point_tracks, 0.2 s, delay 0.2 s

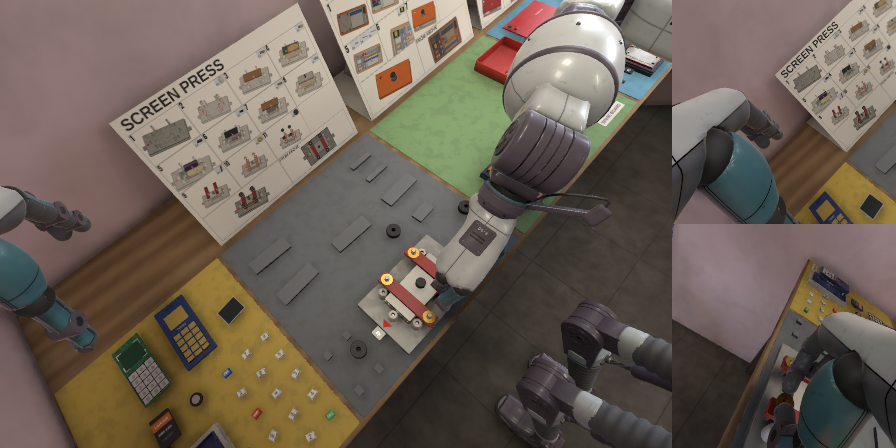R 205 103 587, 11 47 87, -73 64 -26, 5, tips 25 40 134, 27 74 135, 9 56 81. L -280 55 370, 10 47 88, 43 77 -47, 119, tips 21 14 152, 30 -130 154, 6 -130 154. Camera 648, -10 -47 -88
0: (473.0, 256.0, 0.482)
1: (460.5, 278.7, 0.590)
2: (451.1, 288.7, 0.584)
3: (0.025, 0.040, 0.134)
4: (0.027, 0.074, 0.135)
5: (0.009, 0.056, 0.081)
10: (-45.9, 221.2, 0.265)
11: (79.2, 334.5, 0.338)
12: (68.7, 224.4, 0.403)
13: (0.021, 0.014, 0.152)
14: (0.030, -0.130, 0.154)
15: (0.006, -0.130, 0.154)

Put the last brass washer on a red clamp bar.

0: (467.5, 255.3, 0.487)
1: (458.4, 279.0, 0.594)
2: (450.9, 287.0, 0.589)
3: (0.025, 0.043, 0.132)
4: (0.028, 0.071, 0.134)
5: (0.009, 0.055, 0.082)
10: (-45.1, 221.2, 0.266)
11: (79.6, 334.4, 0.338)
12: (69.1, 224.5, 0.403)
13: (0.021, 0.013, 0.152)
